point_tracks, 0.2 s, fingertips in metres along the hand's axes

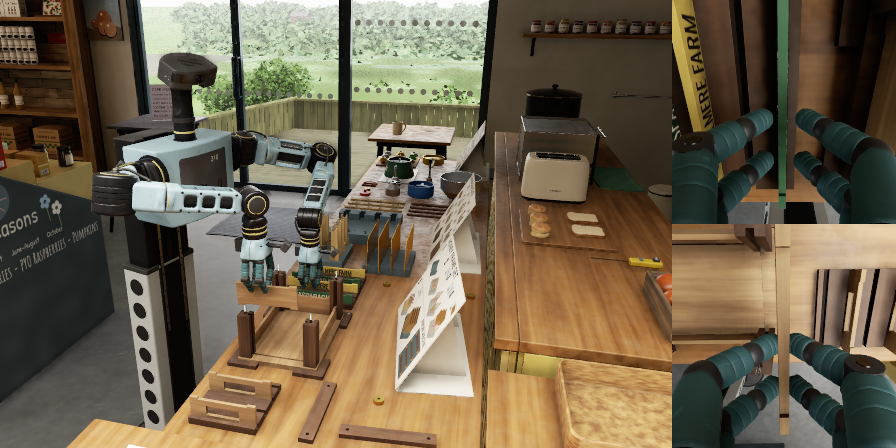R -191 155 1448, 3 94 34, -25 33 -91, 1, tips 19 -9 130, 19 9 131, -19 9 131, -19 -9 130. L -81 188 1855, 0 94 35, -25 34 -91, 15, tips 19 16 131, 19 -16 131, -19 -16 131, -19 16 131. Base. Camera 1676, 0 -94 -35
0: (254.6, 240.2, 1.407)
1: (259.9, 283.2, 1.457)
2: (256.7, 286.9, 1.438)
3 thumb: (0.019, -0.009, 0.130)
4 index: (0.019, 0.009, 0.131)
5 middle: (-0.019, 0.009, 0.131)
6 ring: (-0.019, -0.009, 0.130)
10: (309.2, 247.2, 1.813)
11: (308.1, 284.3, 1.839)
12: (311.4, 279.5, 1.871)
13 thumb: (0.019, 0.016, 0.131)
14 index: (0.019, -0.016, 0.131)
15 middle: (-0.019, -0.016, 0.131)
16 ring: (-0.019, 0.016, 0.131)
base: (0.000, 0.000, 0.000)

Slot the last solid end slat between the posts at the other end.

0: (262.0, 231.3, 1.429)
1: (267.5, 274.0, 1.478)
2: (264.6, 277.3, 1.460)
3 thumb: (0.019, 0.012, 0.117)
4 index: (0.019, -0.023, 0.109)
5 middle: (-0.019, -0.024, 0.108)
6 ring: (-0.019, 0.021, 0.109)
10: (309.2, 247.3, 1.813)
11: (308.0, 284.3, 1.839)
12: (311.2, 279.6, 1.871)
14 index: (0.019, -0.015, 0.131)
15 middle: (-0.019, -0.015, 0.131)
16 ring: (-0.019, 0.015, 0.131)
